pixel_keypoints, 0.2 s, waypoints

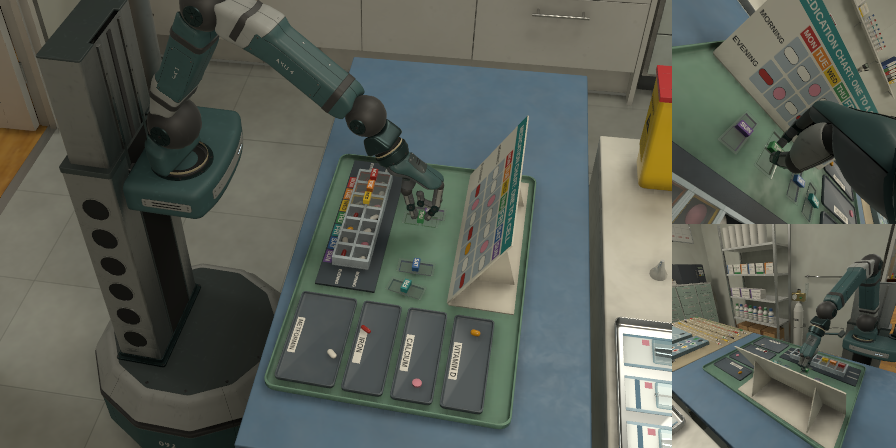R 166 -20 1749, -1 81 58, 97 15 -19, 2, tips 15 35 124, 16 60 125, 7 44 69. Base. Camera 1275, -3 -71 -70

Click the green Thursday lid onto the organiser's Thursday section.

R572400498564476499572478499t501503499i501498499m500500500 B500500500
